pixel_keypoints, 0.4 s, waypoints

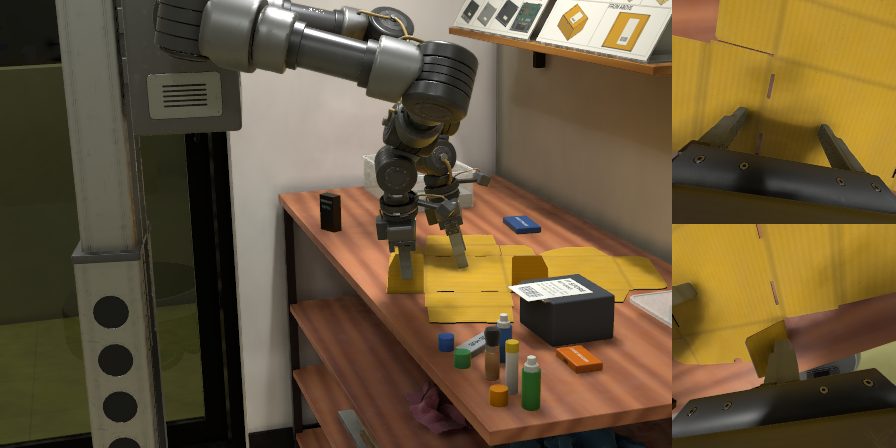R 130 87 1878, 13 88 47, -7 48 -88, 0. L 252 60 2067, 29 93 23, -8 26 -96, 100. Base. Camera 1406, -3 -96 -26

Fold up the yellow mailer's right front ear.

R596482493605568490605582478 L607467501624564499622536502 B500500500
